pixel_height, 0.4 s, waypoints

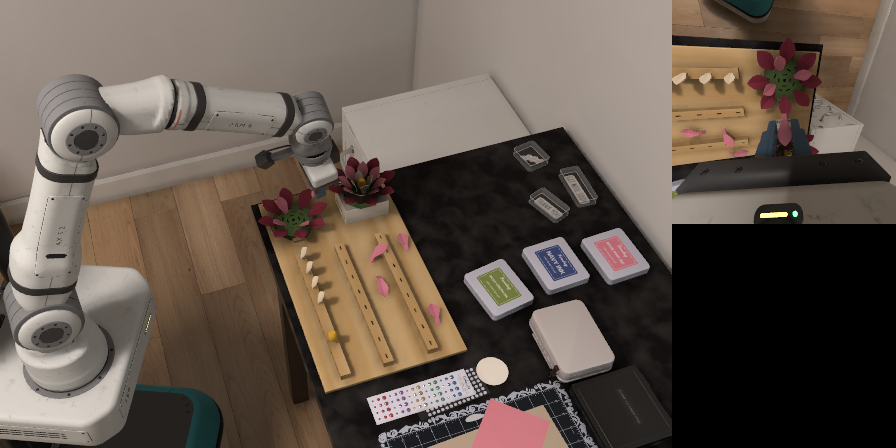R -55 1134 1052, 2 97 22, -42 -19 89, 19. Base. Camera 1258, -1 76 65, 100 2 0

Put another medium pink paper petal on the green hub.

R300196074496473467497 B500500500
